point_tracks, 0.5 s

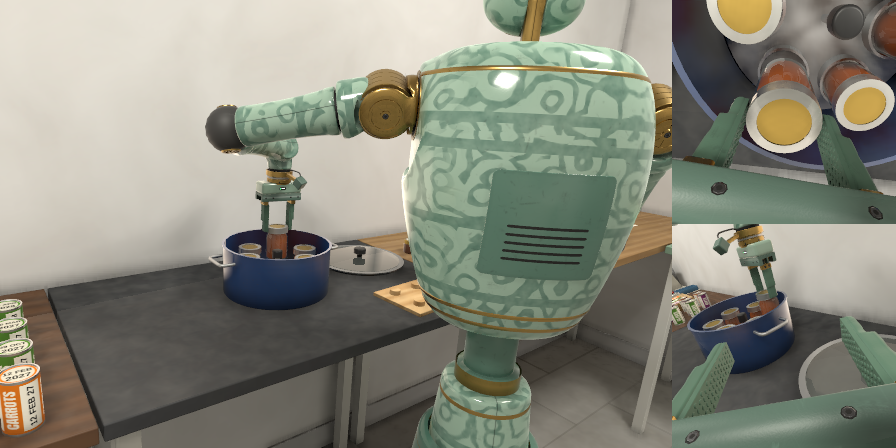R 233 -30 1328, -100 -5 3, 5 -24 97, 90. L -158 5 1294, -7 96 26, -85 8 -53, 57. Base. Camera 479, 6 -97 -25
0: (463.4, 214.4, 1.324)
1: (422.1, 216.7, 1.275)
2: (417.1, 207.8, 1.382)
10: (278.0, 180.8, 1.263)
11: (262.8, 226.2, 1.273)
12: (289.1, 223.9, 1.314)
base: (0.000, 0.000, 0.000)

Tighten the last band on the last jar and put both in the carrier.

0: (463.5, 214.4, 1.324)
1: (422.2, 216.7, 1.275)
2: (417.2, 207.8, 1.382)
10: (278.6, 184.8, 1.264)
11: (265.0, 229.8, 1.278)
12: (287.9, 227.8, 1.313)
